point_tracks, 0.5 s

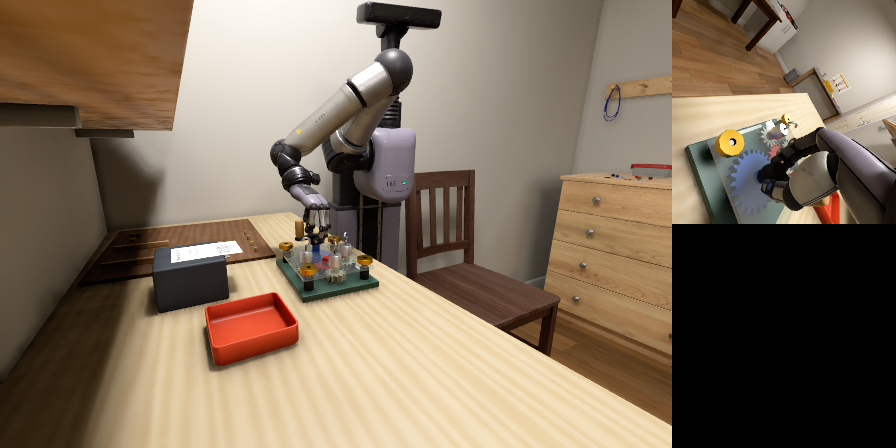R -41 28 658, -1 99 14, 66 11 -74, 16, tips 13 20 104, 20 49 106, 5 48 105, -8 36 47. Base. Camera 1043, 0 -97 -25
0: (315.7, 179.1, 0.641)
1: (310.3, 235.1, 0.671)
2: (320.8, 237.6, 0.644)
3: (0.013, 0.020, 0.104)
4: (0.020, 0.049, 0.106)
5: (0.005, 0.048, 0.105)
6: (-0.008, 0.036, 0.047)
base: (0.000, 0.000, 0.000)

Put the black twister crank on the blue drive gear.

0: (314.6, 181.6, 0.639)
1: (311.3, 238.1, 0.664)
2: (317.4, 239.6, 0.648)
3: (0.014, 0.039, 0.099)
4: (0.018, 0.036, 0.101)
5: (0.005, 0.044, 0.103)
